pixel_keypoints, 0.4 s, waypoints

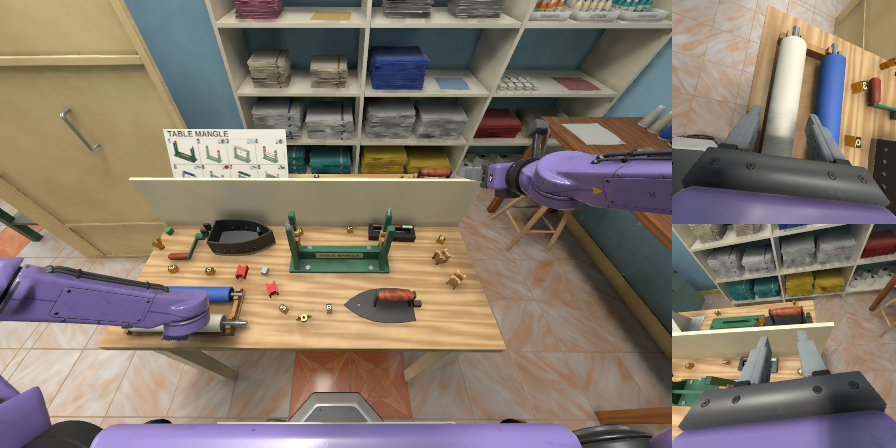R 348 -126 598, -9 -26 96, 99 -9 7, 38. L -409 250 633, -56 38 73, 0 -89 47, 63. Base. Head 0 50. Camera 705, 0 -64 -77

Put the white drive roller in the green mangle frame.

R680427501 L348638536348620531340671533 B500500500
